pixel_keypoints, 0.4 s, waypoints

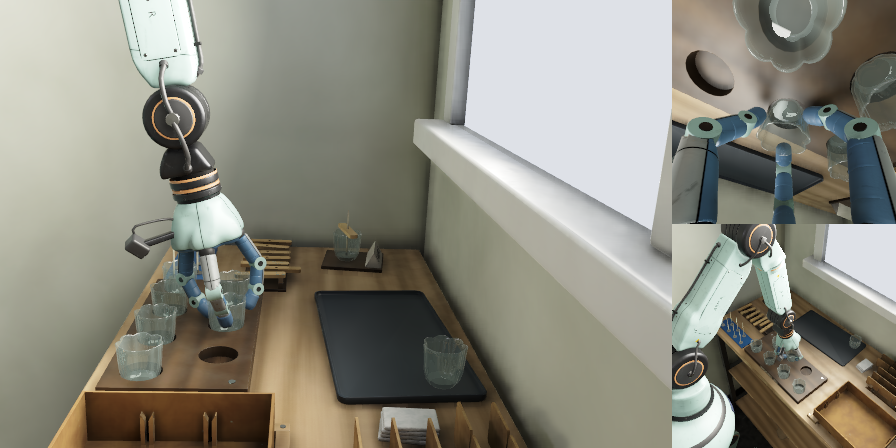R -140 107 902, 19 94 27, -6 -26 96, 43, tips 0 -29 147, 26 15 147, -25 14 146. Base. Camera 390, 4 -96 -26

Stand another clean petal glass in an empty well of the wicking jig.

R368492500388642491393606508t500491500i507503500m493504500
